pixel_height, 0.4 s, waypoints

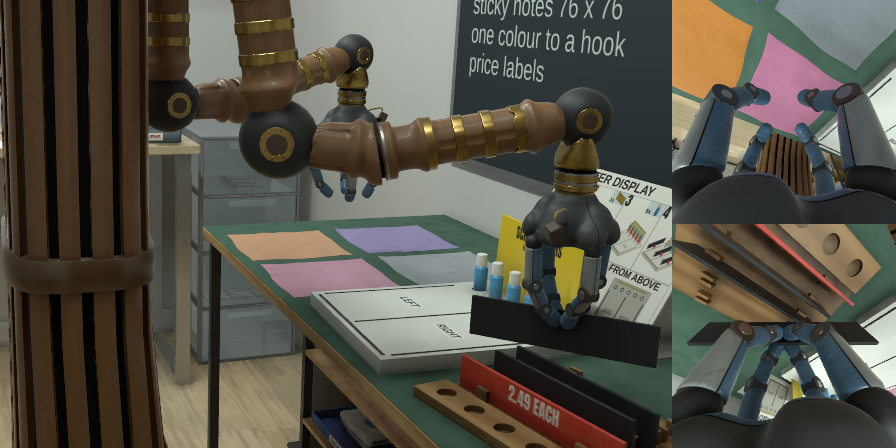R 342 412 1265, 0 100 1, -32 -1 95, 7, tips 0 -15 177, 13 -2 177, -1 12 178, -11 1 178. L 40 370 1925, 0 100 0, 100 0 9, 60, tips 0 40 179, 40 0 179, 0 -40 179, -40 0 179. Base. Camera 548, 1 23 97, 100 -4 0

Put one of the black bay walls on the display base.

R545310137500477500493t499517489i479513486m500471479r528492480 L347189178500500500501i500500500m500500500r500500500 B500500500
